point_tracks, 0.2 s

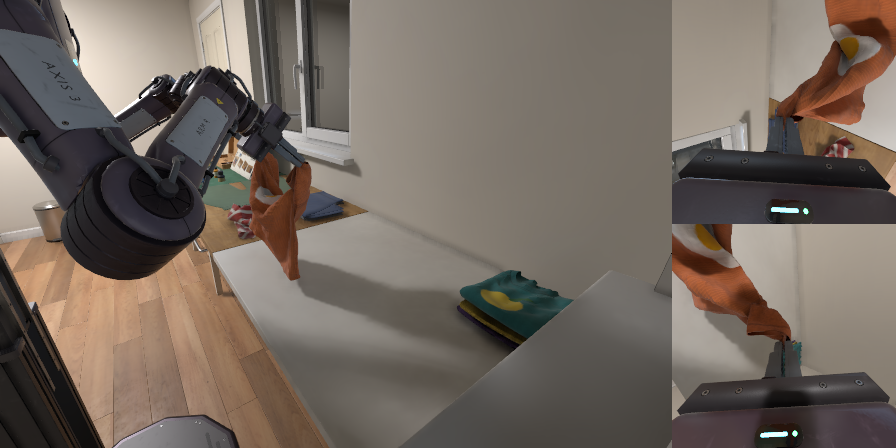R -87 -144 679, 63 45 63, 56 -83 4, 2. L -239 -231 886, 63 44 64, -54 84 -5, 3. Base. Camera 1305, -1 -92 -39
0: (253.3, 123.5, 0.603)
1: (293.3, 163.0, 0.678)
2: (298.9, 154.8, 0.679)
10: (217.6, 116.7, 0.809)
11: (251.2, 147.4, 0.886)
12: (255.6, 140.9, 0.887)
base: (0.000, 0.000, 0.000)

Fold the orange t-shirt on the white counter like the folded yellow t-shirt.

0: (254.3, 123.9, 0.604)
1: (294.4, 162.8, 0.679)
2: (299.4, 155.5, 0.680)
10: (218.4, 116.9, 0.810)
11: (252.2, 147.1, 0.886)
12: (256.0, 141.5, 0.887)
base: (0.000, 0.000, -0.001)
